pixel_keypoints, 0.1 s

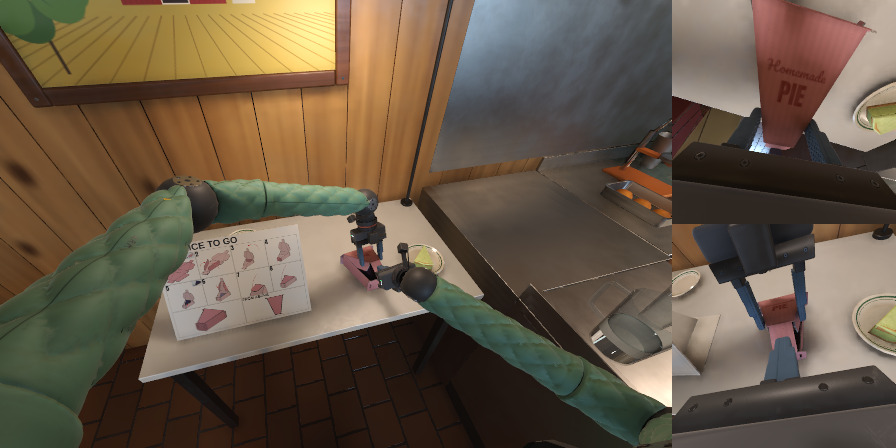R 147 147 864, -30 -3 95, 92 -26 29, 0. L 122 122 921, 15 92 36, 92 -26 29, 60. Base. Camera 821, 0 -74 -67

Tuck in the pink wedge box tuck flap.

R560579536538571532544568531 L530506500543548498526557502 B500500500
